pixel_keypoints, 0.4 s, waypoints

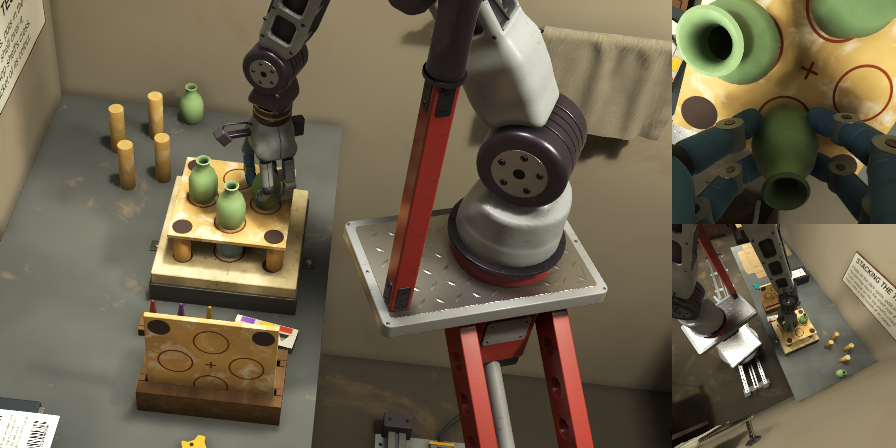R -112 -62 1636, -10 70 71, -37 -69 63, 29, tips 19 -22 146, 18 23 147, -18 23 146, -18 -21 146. Base. Camera 2054, 9 -70 -70

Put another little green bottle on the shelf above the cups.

R435358500436458499426425501t500497500i500502500m500503500r500497500 B500500500
